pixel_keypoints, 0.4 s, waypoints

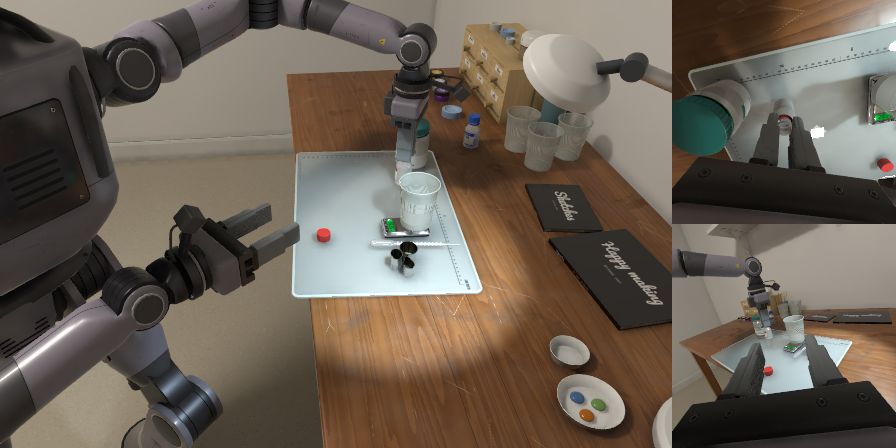R -82 1 761, 73 -41 54, 68 44 -58, 52. L 135 -139 1070, -1 79 61, -34 57 -75, 17. Camera 606, 0 -80 -60

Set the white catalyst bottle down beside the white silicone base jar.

R365558500424482500457517500 L574305500565401494572382506
